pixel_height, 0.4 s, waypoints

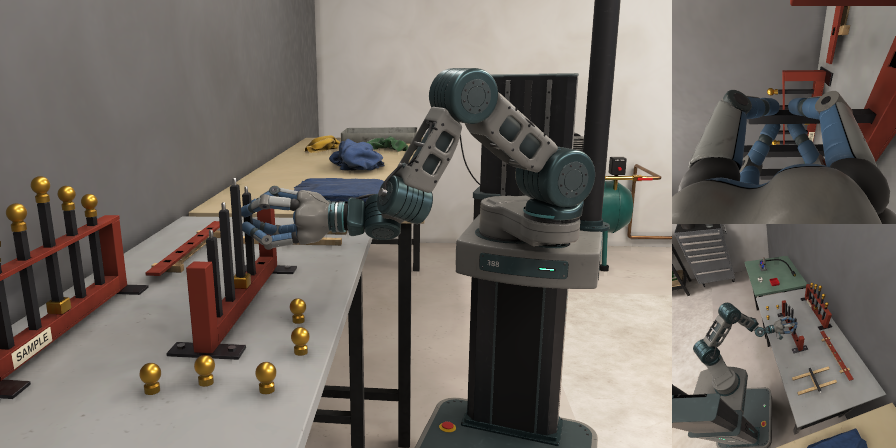R -176 296 1180, -99 1 13, -9 70 -70, 23, tips 0 -22 156, 21 0 157, 0 20 157, -21 0 157. Base. Camera 452, -1 26 97, 100 3 0

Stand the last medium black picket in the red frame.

R251217155500500500532t500486501i516500500m500516500r485500501 B500500500
